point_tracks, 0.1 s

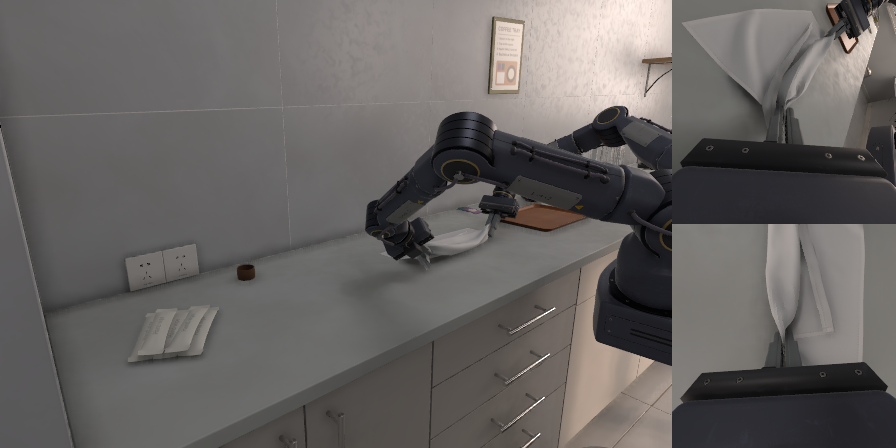R 483 26 1388, -43 86 -26, -73 -17 66, 3. L 230 73 1135, 58 38 72, 77 -53 -35, 4. Base. Camera 430, -3 -96 -27
0: (500.5, 199.2, 1.420)
1: (491.2, 232.0, 1.381)
2: (484.3, 230.7, 1.396)
10: (402.2, 234.5, 1.048)
11: (428.0, 248.8, 1.131)
12: (420.3, 253.4, 1.139)
base: (0.000, 0.000, 0.000)

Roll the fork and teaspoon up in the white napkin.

0: (501.0, 196.9, 1.424)
1: (490.8, 228.4, 1.381)
2: (484.8, 227.4, 1.394)
10: (402.5, 234.5, 1.048)
11: (427.4, 249.1, 1.131)
12: (420.9, 253.0, 1.138)
